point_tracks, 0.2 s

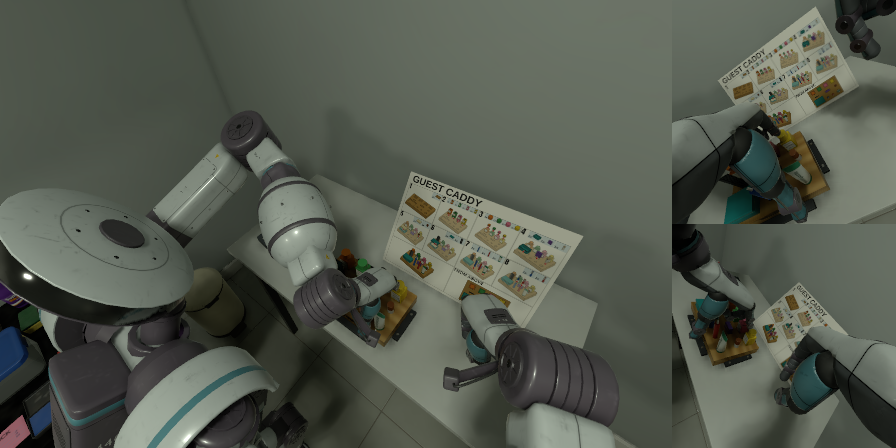R 254 223 569, 14 65 75, 10 -76 64, 4, tips 21 41 153, 24 76 155, 9 54 93. L 104 200 728, 16 63 76, -62 66 -42, 83, tips 22 13 152, 22 -129 153, 8 -53 97. Camera 1634, -13 -65 -74
0: (484.4, 314.1, 0.480)
1: (470.9, 347.8, 0.561)
2: (468.5, 334.8, 0.577)
3: (0.021, 0.041, 0.153)
4: (0.024, 0.076, 0.155)
5: (0.009, 0.054, 0.093)
10: (375.3, 282.0, 0.637)
11: (365.8, 323.0, 0.707)
12: (389.8, 289.8, 0.750)
13: (0.022, 0.013, 0.152)
14: (0.022, -0.129, 0.153)
15: (0.008, -0.053, 0.097)

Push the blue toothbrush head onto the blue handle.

0: (484.5, 314.2, 0.480)
1: (471.0, 347.9, 0.561)
2: (468.6, 334.9, 0.577)
3: (0.021, 0.040, 0.153)
4: (0.023, 0.076, 0.155)
5: (0.009, 0.054, 0.092)
10: (374.6, 281.2, 0.638)
11: (365.0, 322.1, 0.708)
12: (389.4, 289.2, 0.751)
13: (0.021, 0.011, 0.153)
14: (0.021, -0.128, 0.153)
15: (0.009, -0.054, 0.093)
